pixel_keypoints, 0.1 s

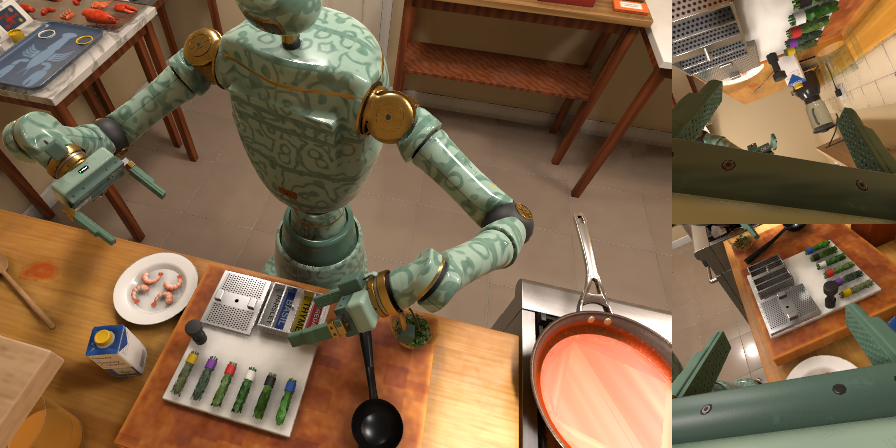R -360 -18 742, 77 63 11, -49 69 -53, 110. L -42 154 678, -86 35 37, -27 30 -91, 110. Base. Camera 1740, 1 -61 -79

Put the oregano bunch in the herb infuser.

R244420500325449500271522500 L510611499427661523472621513 B500500500
